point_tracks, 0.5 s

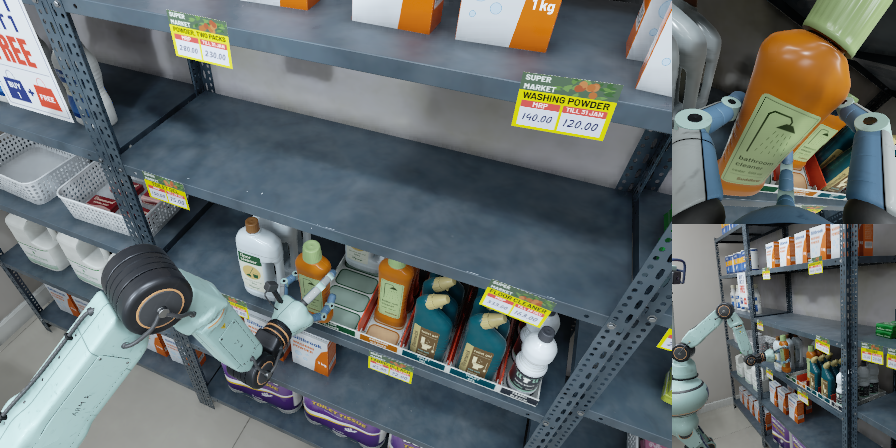R -38 133 1124, 53 -60 60, 85 37 -38, 91, tips 0 -54 148, 42 32 147, -44 30 147. Base. Camera 1071, 0 -72 -69
0: (288.3, 317.4, 1.052)
1: (298.9, 270.6, 1.145)
2: (338.8, 290.3, 1.103)
3: (0.000, -0.054, 0.148)
4: (0.042, 0.032, 0.147)
5: (-0.044, 0.030, 0.147)
base: (0.000, 0.000, 0.000)

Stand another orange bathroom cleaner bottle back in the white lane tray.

0: (337.4, 325.2, 1.026)
1: (346.3, 277.9, 1.116)
2: (383.4, 295.1, 1.081)
3: (0.000, -0.024, 0.144)
4: (0.033, 0.013, 0.146)
5: (-0.033, 0.014, 0.145)
